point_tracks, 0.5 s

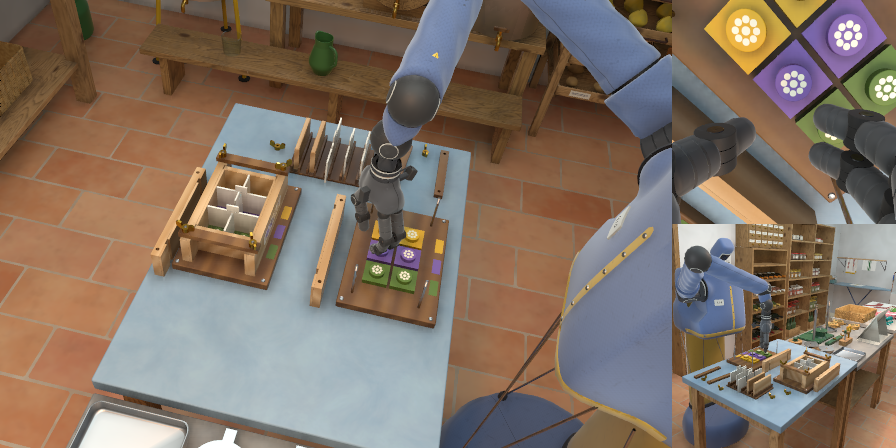R 78 20 1362, -9 67 74, 53 66 -53, 40, tips 0 -32 177, 15 30 178, -15 30 178. Base. Camera 1108, 9 -66 -75
0: (379.5, 192.8, 1.273)
1: (363.9, 223.0, 1.378)
2: (379.7, 241.8, 1.346)
3: (0.000, -0.032, 0.177)
4: (0.015, 0.030, 0.178)
5: (-0.015, 0.030, 0.178)
base: (0.000, 0.000, 0.000)

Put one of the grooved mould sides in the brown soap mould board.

0: (347.1, 163.1, 1.292)
1: (328.2, 200.0, 1.385)
2: (354.6, 207.4, 1.377)
